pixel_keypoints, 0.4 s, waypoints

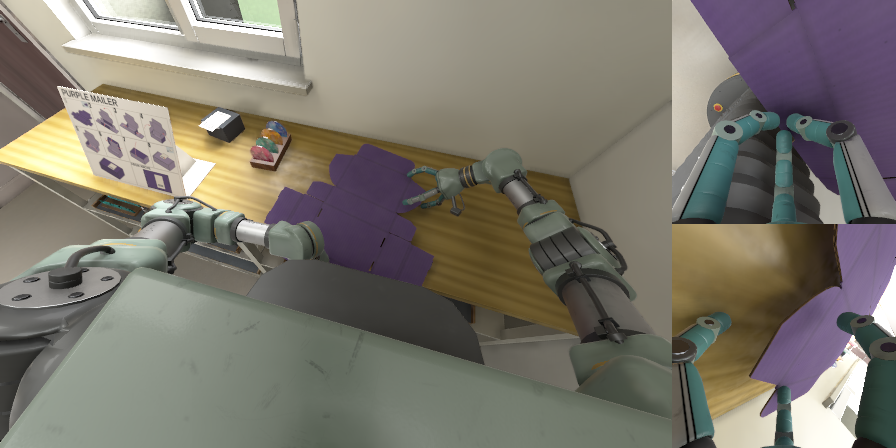R 262 -100 748, -68 20 71, -68 -53 -50, 120, tips 0 -68 147, 59 34 146, -59 34 146. L -61 143 682, 4 44 90, 44 -81 38, 11, tips 0 12 146, 12 -7 146, -12 -7 147. Base. Head 15 59. Camera 660, 0 -51 -86

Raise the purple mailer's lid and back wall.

R613437510584470500567439518t500512500i481490500m503497500 L473551504483561505476578499t500506503i500500500m500499500 B500501500 E499500
